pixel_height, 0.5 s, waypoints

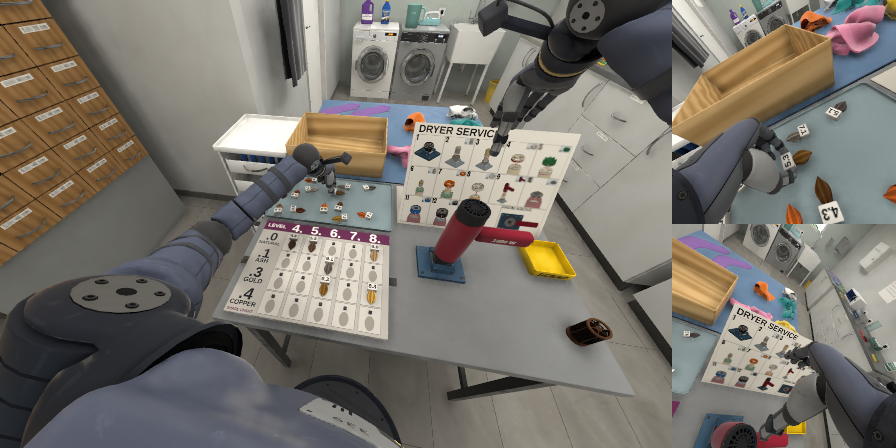R 306 208 407, 0 100 0, 46 0 89, 96, tips 15 -12 123, 21 106 124, 4 106 125, -13 107 122, -28 104 102. L -10 518 616, 20 98 -3, -14 0 -99, 10, tips 15 -29 125, 15 -65 125, 6 -44 74, -10 -40 66, -22 -40 59. Base. Head 27 49. Camera 549, 0 75 66, 100 0 0

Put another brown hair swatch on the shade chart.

R496134341 L326197061499544499490t501487497i501511497m500500495r500500495l501500495 B500500500 E502495
